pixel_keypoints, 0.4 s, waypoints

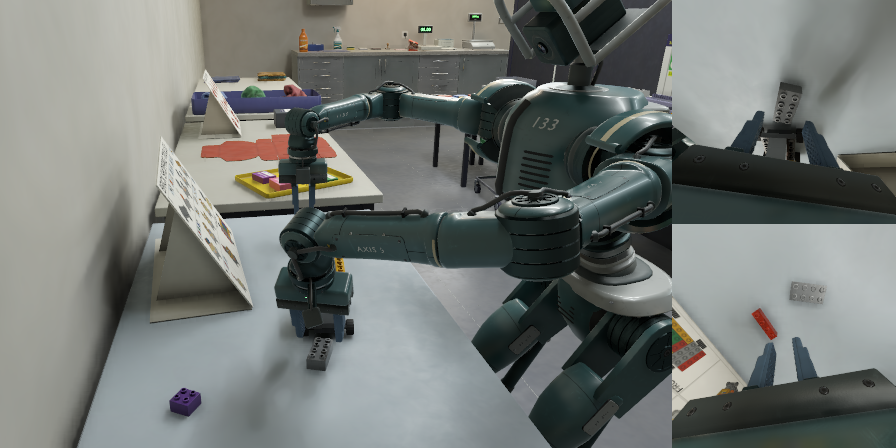R -76 -33 1292, 0 93 35, 100 -2 5, 24. L -26 174 884, 6 76 65, -98 -7 18, 54. Base. Camera 533, 0 -93 -36

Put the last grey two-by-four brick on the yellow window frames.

R465404509458477509476477509 L476581501461654501505661501 B500500500
